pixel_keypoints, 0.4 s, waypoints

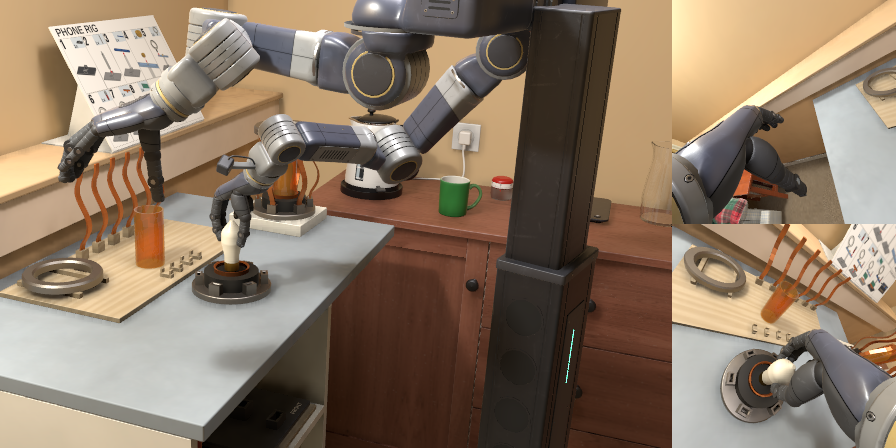R -196 24 1559, -6 95 31, -70 -26 66, 33, tips 14 21 124, 24 70 125, 6 69 125, -10 42 57, -22 42 51. L -296 -56 1112, -24 91 33, 96 26 -2, 96, tips 15 12 123, 21 -106 124, 4 -106 125, -13 -107 122, -28 -104 102. Base. Camera 637, 4 -95 -32

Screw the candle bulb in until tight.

R397427500393522501398513502t502516497i499494499m501494498r499500499l500500500 L295309500 B500500500
